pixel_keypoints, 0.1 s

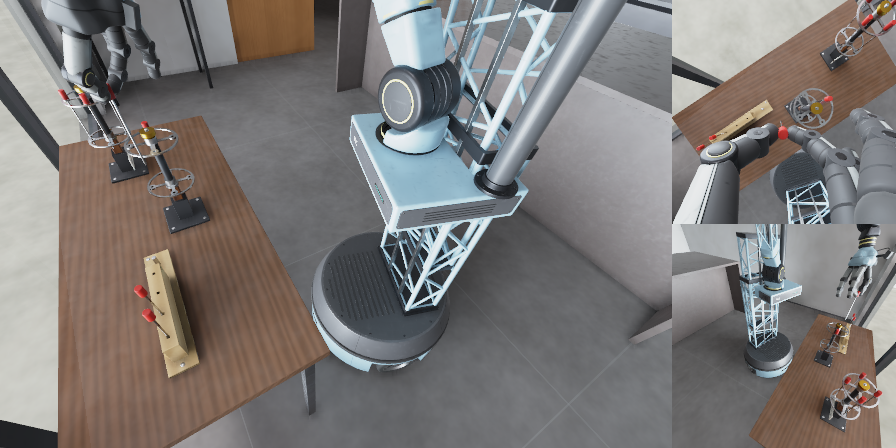R -391 -237 519, -37 57 74, 12 -76 64, 9, tips 0 -18 175, 30 95 176, 0 13 178, -30 96 176. Base. Camera 1422, 5 -66 -75

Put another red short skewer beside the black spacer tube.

R259152527273269535281262523t500508497i500500500m500487495r500500500 B500500500
